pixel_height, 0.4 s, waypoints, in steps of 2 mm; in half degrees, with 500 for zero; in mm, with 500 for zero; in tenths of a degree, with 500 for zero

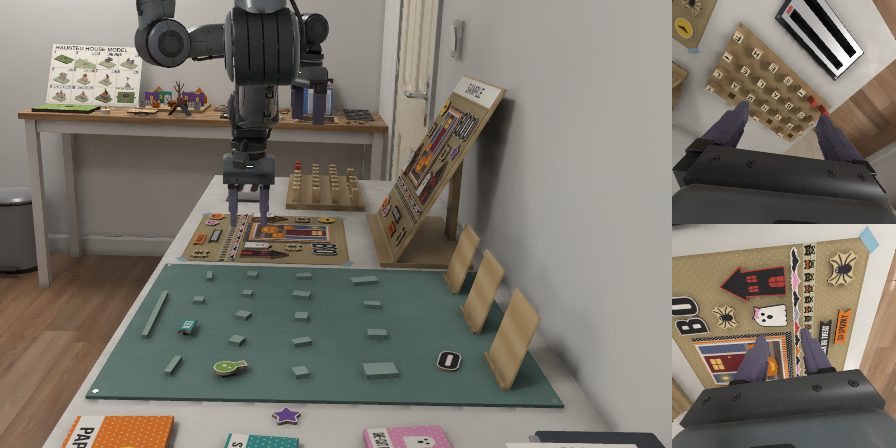R -152 365 1233, 0 100 0, -99 0 -14, 46. L -60 222 1648, 0 100 0, -53 0 85, 94. Base. Camera 1214, 1 29 96, 100 -4 0

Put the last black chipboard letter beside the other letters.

R291239427500453500514 L307116496 B500500500
